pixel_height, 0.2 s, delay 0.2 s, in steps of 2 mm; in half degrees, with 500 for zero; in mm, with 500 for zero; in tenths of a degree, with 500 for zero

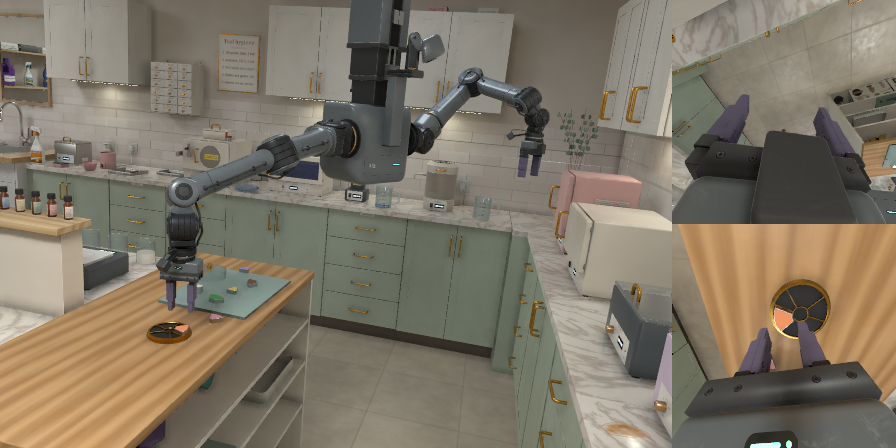R -351 543 1291, 0 100 0, -100 0 5, 39. L 747 227 2045, 0 100 0, -70 0 -71, 94. Base. Camera 1506, 2 23 97, 100 -8 0

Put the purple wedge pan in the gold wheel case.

R180301486500500500500 L527172640
